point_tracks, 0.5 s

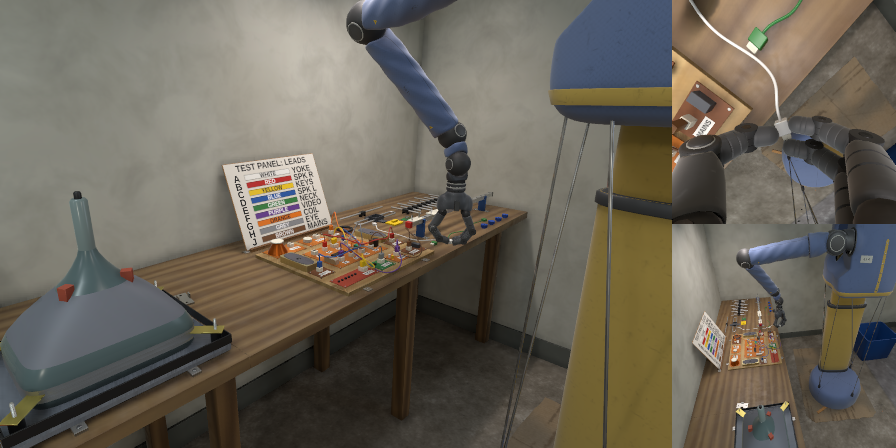R 382 63 1398, 0 96 28, 99 3 -10, 7, tips 0 -18 159, 15 14 161, -15 10 160. Base. Camera 1232, 0 -96 -29
0: (453.2, 207.0, 1.364)
1: (446.1, 241.9, 1.399)
2: (454.4, 242.2, 1.397)
3: (0.000, -0.018, 0.159)
4: (0.015, 0.014, 0.161)
5: (-0.015, 0.010, 0.160)
base: (0.000, 0.000, 0.000)

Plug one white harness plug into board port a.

0: (476.0, 236.1, 1.329)
1: (464.2, 269.1, 1.375)
2: (470.4, 270.0, 1.374)
3: (0.000, -0.013, 0.157)
4: (0.015, 0.004, 0.155)
5: (-0.015, 0.009, 0.159)
